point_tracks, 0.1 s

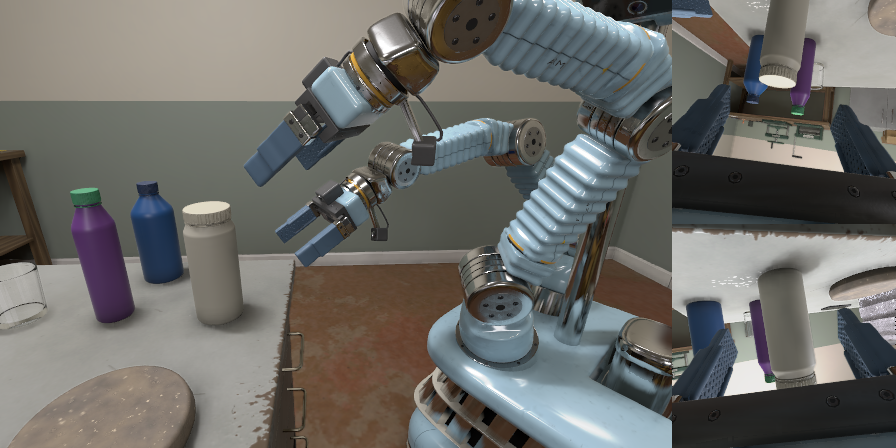R -68 33 547, -77 61 -18, 44 30 -84, 94. L -58 -73 390, -70 50 50, -40 31 -86, 94. Camera 312, 0 -94 -34
0: (349.0, 199.0, 0.569)
1: (282.9, 231.5, 0.595)
2: (306.3, 256.1, 0.499)
10: (361.4, 89.2, 0.330)
11: (256.2, 169.3, 0.341)
12: (308.1, 154.7, 0.439)

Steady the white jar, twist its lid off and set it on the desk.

0: (347.2, 200.1, 0.569)
1: (280.4, 231.4, 0.594)
2: (303.4, 255.9, 0.497)
10: (355.3, 92.1, 0.328)
11: (249.8, 171.7, 0.341)
12: (305.0, 156.9, 0.439)
